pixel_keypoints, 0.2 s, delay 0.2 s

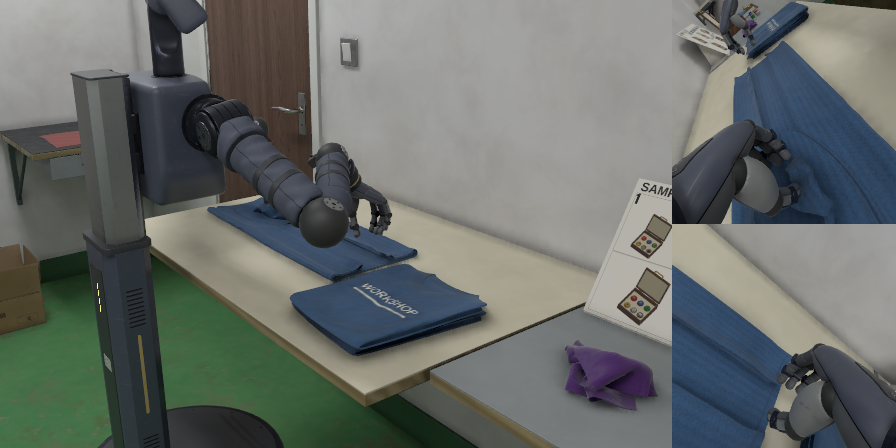R 71 14 1805, 2 95 31, 81 -20 55, 33, tips 15 23 124, 21 70 125, 4 71 125, -13 71 122, -28 73 109. L -190 -67 2175, -3 96 29, -61 -25 75, 33, tips 15 -23 124, 21 -71 125, 4 -71 125, -13 -70 121, -28 -72 109. Base. Camera 1489, -2 -95 -32

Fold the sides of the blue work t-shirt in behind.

R528436500521510501536504499t500500500i500500500m500501500r500500500l500500500 L435411502431468500438474503t500500500i500500500m500500500r500501500l500500500 B500500500
